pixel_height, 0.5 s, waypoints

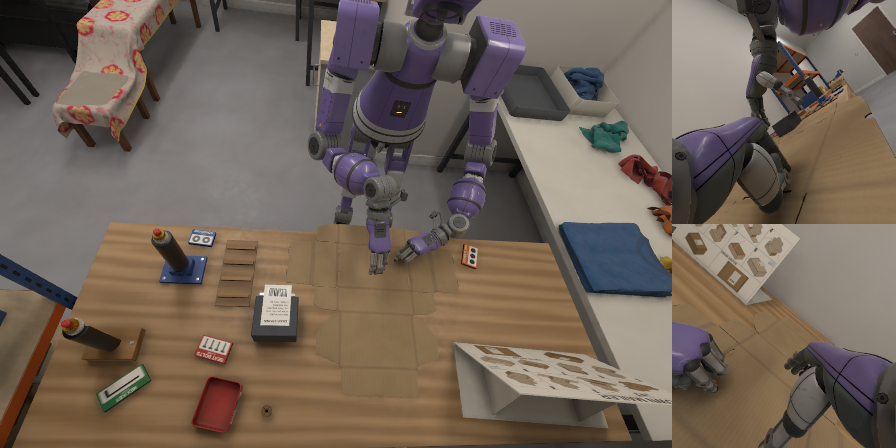R 229 851 436, 0 100 0, 12 0 -99, 96, tips 15 -12 123, 21 105 124, 4 106 126, -12 107 122. L 328 927 461, -52 80 -29, 70 59 39, 0, tips 21 -44 81, 16 -54 126, 6 -43 74, -10 -41 66. Base. Camera 937, 10 84 53, 99 -12 0

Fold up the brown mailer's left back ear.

R375253087t500500500i500500500m500500500r500500500 L399256007500500499500t500500500i502511497m500500500r500500500
